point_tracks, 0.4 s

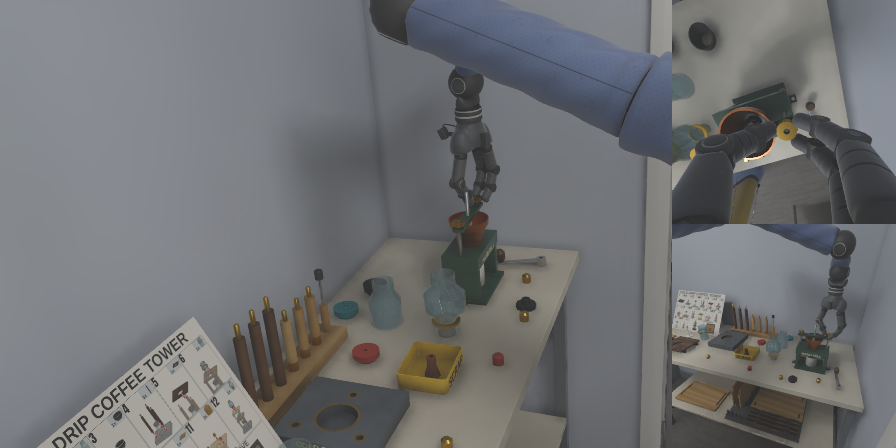R 319 -67 1746, 14 92 37, 73 -35 58, 19, tips 0 -21 177, 15 20 178, -15 20 178. Base. Camera 1620, -13 -92 -37
0: (469.7, 144.0, 1.701)
1: (468.2, 196.6, 1.735)
2: (478.7, 191.1, 1.757)
3: (0.000, -0.021, 0.177)
4: (0.015, 0.020, 0.178)
5: (-0.015, 0.020, 0.178)
base: (0.000, 0.000, 0.000)

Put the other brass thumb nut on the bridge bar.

0: (469.3, 143.5, 1.702)
1: (468.1, 193.9, 1.748)
2: (477.7, 192.7, 1.746)
3: (0.000, -0.011, 0.173)
4: (0.015, 0.013, 0.176)
5: (-0.015, 0.011, 0.175)
